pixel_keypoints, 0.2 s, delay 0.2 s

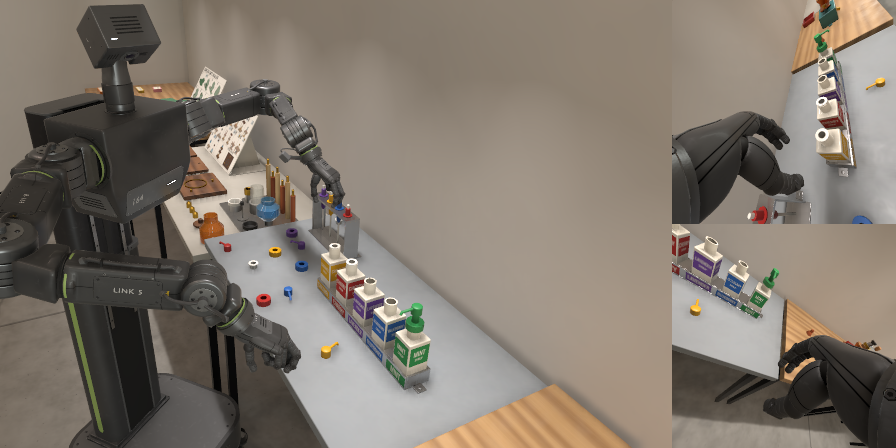R -115 247 891, -4 89 46, 99 -2 12, 44, tips 12 11 105, 20 68 105, 5 68 105, -8 33 55, -18 32 50. L -29 -62 1392, -4 89 45, -90 -22 37, 43, tips 12 -12 104, 20 -67 105, 5 -67 105, -8 -34 56, -18 -33 50. Base. Camera 829, 4 -89 -45

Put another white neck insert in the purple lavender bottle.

R432626500413710499453707500t500500500i500500500m500500500r500500500l500500500 L496384572485439570504445570t500500500i500500500m500500500r500500500l500500500 B500500500
